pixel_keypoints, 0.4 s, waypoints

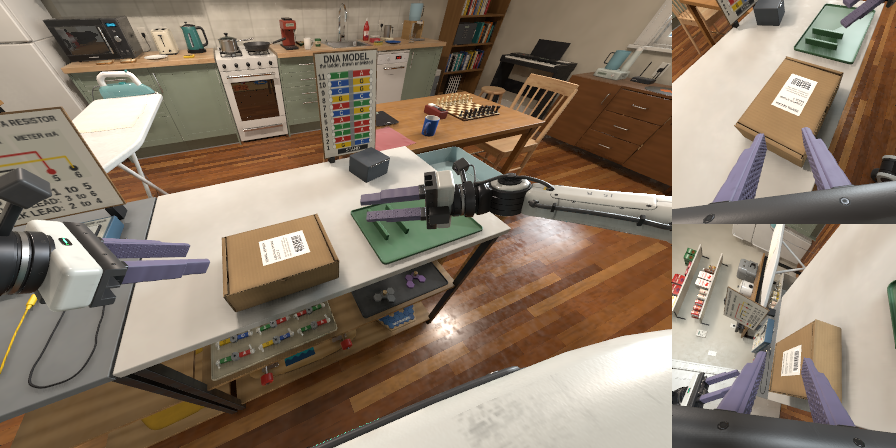R 75 -35 505, -94 7 35, 32 57 75, 50. L -255 59 391, 38 12 92, 83 40 -39, 50. Base. Head -17 46. Camera 521, 0 -70 -72

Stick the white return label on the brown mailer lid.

R589468500529460501535489501 L257554493364565494341537495 B500500500 E500499
